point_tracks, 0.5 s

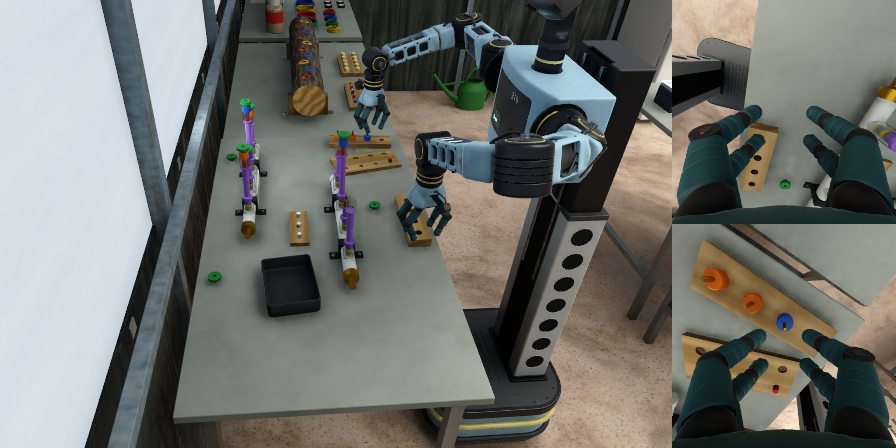R 116 -327 1790, -2 80 60, 82 -33 47, 36, tips 19 -26 131, 19 27 131, -19 26 131, -19 -26 131. L 206 12 1289, -2 80 61, -94 19 -28, 46, tips 18 31 131, 19 -31 131, -19 -31 131, -19 31 131. Base. Camera 904, 2 -79 -61
0: (372.2, 90.2, 1.718)
1: (363.3, 126.5, 1.777)
2: (376.7, 122.3, 1.803)
3: (0.019, -0.026, 0.131)
4: (0.019, 0.027, 0.131)
5: (-0.019, 0.026, 0.131)
6: (-0.019, -0.026, 0.131)
10: (427.2, 185.8, 1.216)
11: (408.7, 230.6, 1.280)
12: (433.3, 225.3, 1.298)
13: (0.018, 0.031, 0.131)
14: (0.019, -0.031, 0.131)
15: (-0.019, -0.031, 0.131)
16: (-0.019, 0.031, 0.131)
base: (0.000, 0.000, 0.000)

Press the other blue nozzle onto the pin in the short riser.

0: (372.6, 92.2, 1.722)
1: (363.6, 128.4, 1.782)
2: (377.1, 124.1, 1.808)
10: (427.3, 185.8, 1.216)
11: (408.7, 230.6, 1.280)
12: (433.5, 225.3, 1.298)
